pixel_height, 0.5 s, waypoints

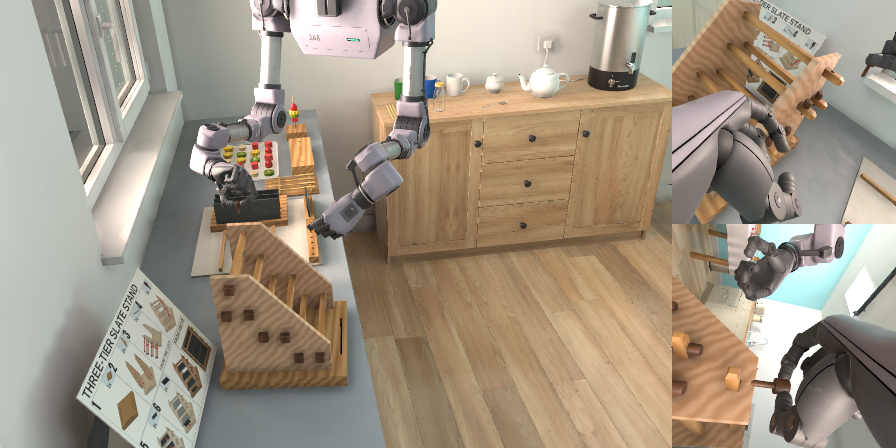R -295 753 1428, 2 34 -94, 95 -29 -9, 3, tips 15 34 108, 22 58 109, 5 45 63, -12 42 56, -28 39 51. L -99 835 1454, -59 62 52, 55 -17 82, 11, tips 15 -28 108, 22 -65 109, 5 -44 74, -11 -40 66, -27 -38 59. Base. Camera 1083, -3 50 87, 100 6 0

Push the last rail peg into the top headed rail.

R241206337489500500498t501504498i500495498m500500500r500499500l500500500 L316223249500500500499t500500500i499501500m500500500r500500499l500500499 B500500500
